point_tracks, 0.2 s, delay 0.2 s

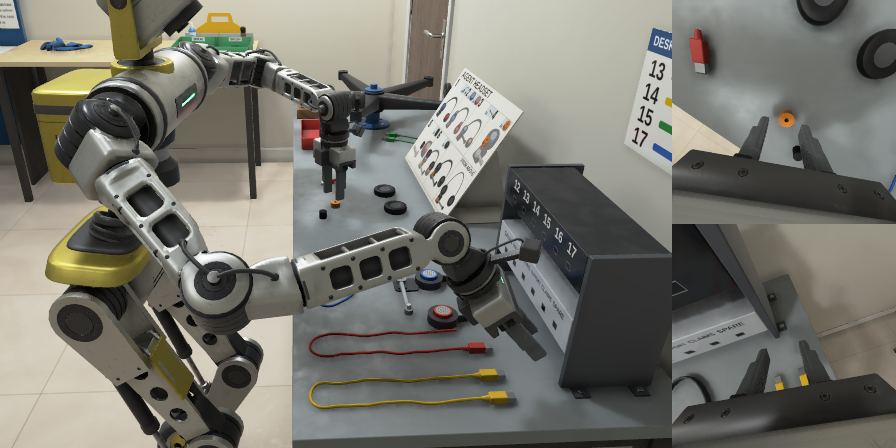R 274 162 825, 66 69 30, -7 45 -89, 42. L -5 -79 1414, -1 89 45, 56 38 -74, 42. Base. Camera 616, 1 -89 -46
0: (479.8, 281.9, 0.790)
1: (525.3, 324.9, 0.853)
2: (535.3, 352.5, 0.798)
10: (333.2, 142.7, 1.360)
11: (340.1, 194.7, 1.391)
12: (325.6, 186.0, 1.437)
base: (0.000, 0.000, 0.000)

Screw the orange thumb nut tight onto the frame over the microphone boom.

10: (334.6, 152.1, 1.369)
11: (341.5, 203.5, 1.401)
12: (327.1, 194.6, 1.446)
